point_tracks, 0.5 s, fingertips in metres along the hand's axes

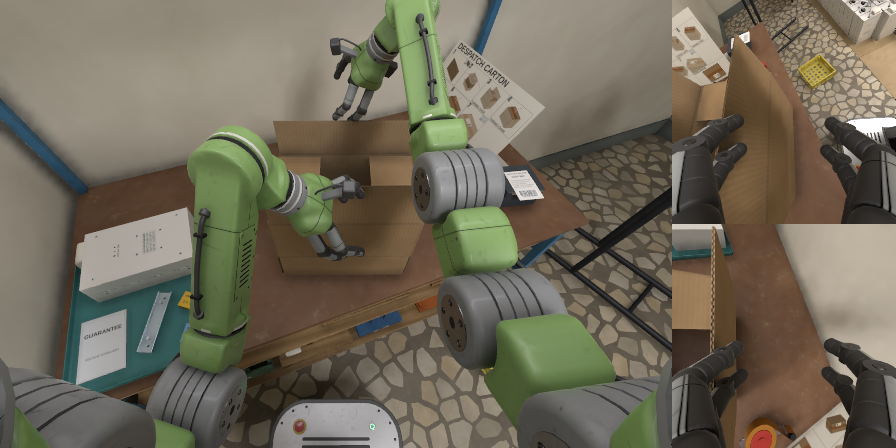R 20 -295 717, -41 21 89, 2 -97 24, 90, tips 18 -53 147, 18 53 146, -18 53 147, -18 -52 146. L 25 -1 556, 58 26 77, -3 95 -30, 90, tips 18 53 146, 18 -53 147, -18 -52 146, -18 53 147. Base. Head 0 55. Camera 786, 0 -57 -82
0: (370.2, 60.9, 0.611)
1: (343.2, 116.7, 0.704)
2: (344.1, 75.3, 0.731)
3 thumb: (0.018, -0.053, 0.147)
4 index: (0.018, 0.053, 0.146)
5 middle: (-0.018, 0.053, 0.147)
6 ring: (-0.018, -0.052, 0.146)
10: (305.1, 201.6, 0.463)
11: (348.6, 252.4, 0.540)
12: (349.4, 194.1, 0.572)
13 thumb: (0.018, 0.053, 0.146)
14 index: (0.018, -0.053, 0.147)
15 middle: (-0.018, -0.052, 0.146)
16 ring: (-0.018, 0.053, 0.147)
base: (0.000, 0.000, 0.000)
head: (-0.001, 0.960)

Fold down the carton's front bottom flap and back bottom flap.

0: (370.2, 86.2, 0.611)
1: (342.9, 144.0, 0.687)
2: (343.6, 106.9, 0.734)
4 index: (0.018, 0.053, 0.147)
6 ring: (-0.018, -0.056, 0.147)
10: (316.0, 177.4, 0.507)
11: (349.0, 231.4, 0.584)
12: (349.7, 180.3, 0.624)
13 thumb: (0.019, 0.053, 0.147)
15 middle: (-0.018, -0.056, 0.146)
